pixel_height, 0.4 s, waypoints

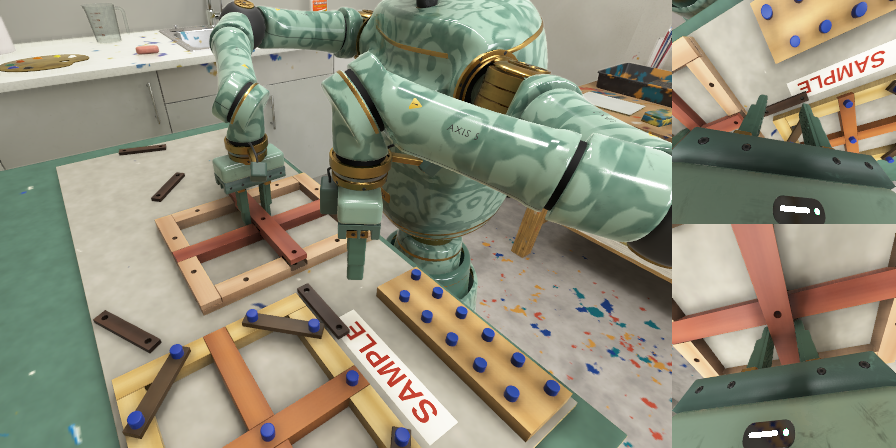R -143 418 588, 0 100 0, -82 0 -57, 29. L 30 344 389, 0 100 0, -2 0 -100, 46. Base. Camera 454, 1 60 80, 100 -1 0

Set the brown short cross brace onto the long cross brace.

R256217026500500500471 L354255110 B500500500
